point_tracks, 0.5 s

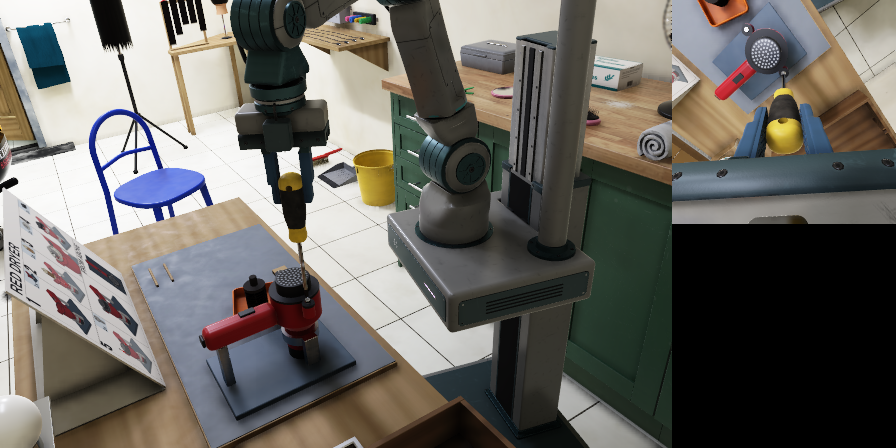R -58 -42 741, 9 87 48, 99 -3 -13, 31. Base. Camera 647, -9 -87 -48
0: (279.9, 105.5, 0.684)
1: (273.6, 192.5, 0.745)
2: (310.6, 191.2, 0.738)
base: (0.000, 0.000, 0.000)

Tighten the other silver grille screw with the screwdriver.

0: (279.4, 105.2, 0.683)
1: (283.7, 198.3, 0.726)
2: (299.1, 185.2, 0.757)
